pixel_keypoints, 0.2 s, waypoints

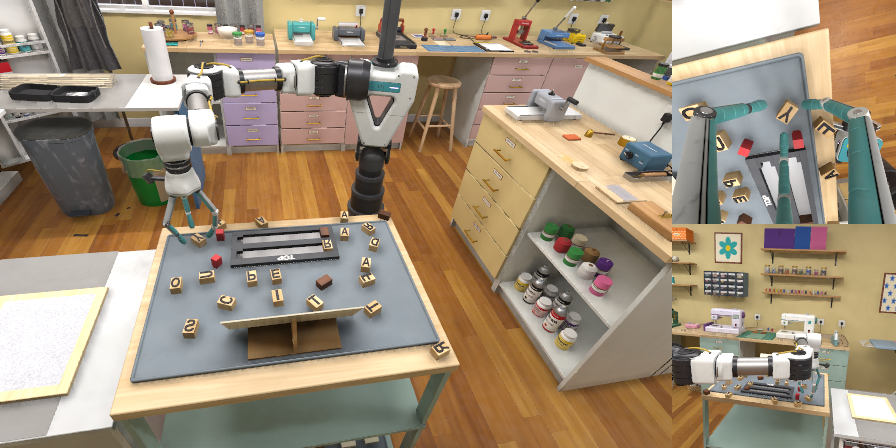R -385 25 998, -6 77 63, 52 -51 68, 60, tips 0 -36 199, 32 19 199, -32 19 200. Base. Camera 721, 6 -77 -63

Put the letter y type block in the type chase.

R352466512349529516371510508t500504500i496498500m504497500 B500500500
